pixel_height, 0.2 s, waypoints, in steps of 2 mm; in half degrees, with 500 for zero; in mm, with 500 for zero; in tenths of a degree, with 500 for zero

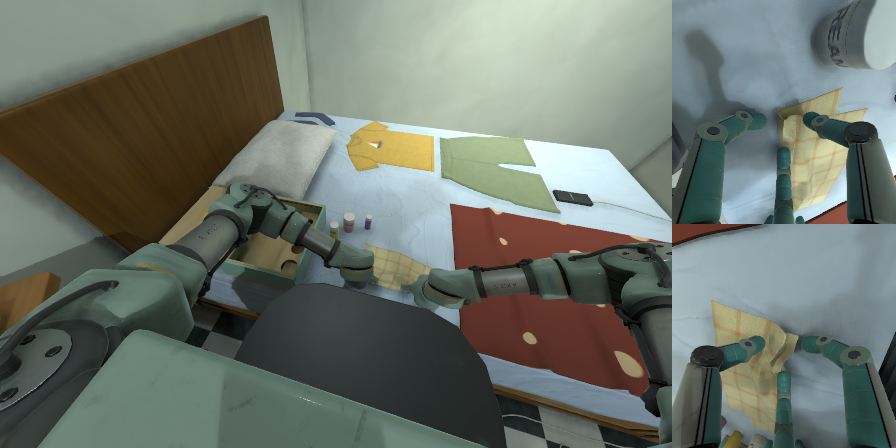R 264 691 287, 10 94 33, -71 30 -63, 49, tips 0 -33 147, 27 16 146, -28 16 147. L 72 691 343, 10 94 32, -24 -29 93, 48, tips 0 33 146, 27 -16 146, -28 -17 146. Base. Camera 1214, 0 77 64, 100 0 0

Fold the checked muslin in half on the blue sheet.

R418293262500500500502t500500500i502501501m499500500 L357277261500500500501t500500500i503499501m500500500 B501500501
